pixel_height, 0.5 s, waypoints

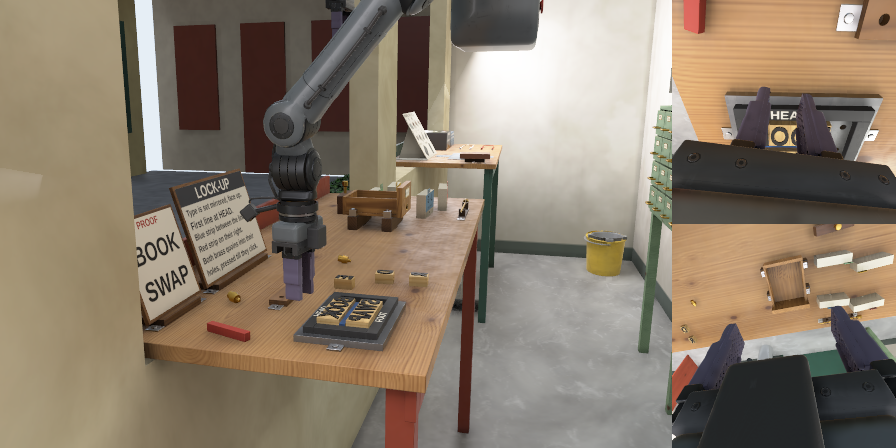R 19 -156 1873, 0 100 0, 29 0 96, 94. L -64 331 1017, 1 100 0, 43 -1 90, 30. Base. Camera 395, 0 21 98, 100 1 0

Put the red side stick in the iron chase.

L234299060500515500500 B500500500
